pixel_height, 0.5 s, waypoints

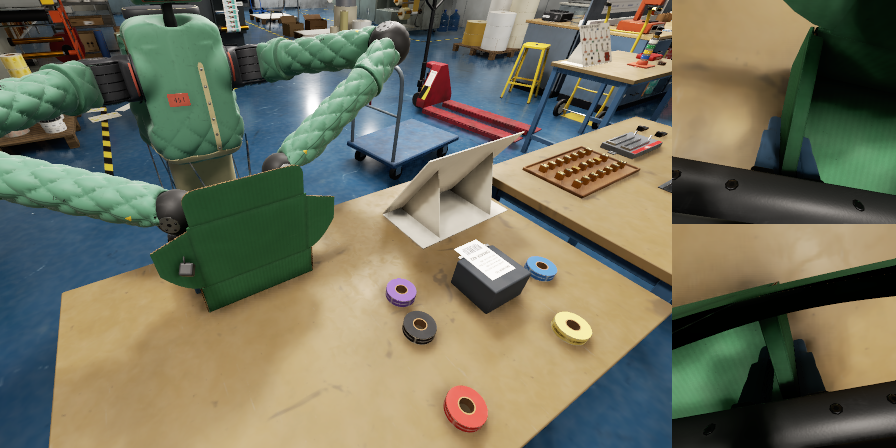R -296 588 514, 1 100 0, -86 1 -51, 22. L -88 590 640, 20 92 -33, -86 0 -51, 9. Base. Camera 611, 1 62 79, 100 -1 0

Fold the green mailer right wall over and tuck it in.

R200285020499500501483 L298249017497501499498 B500500500
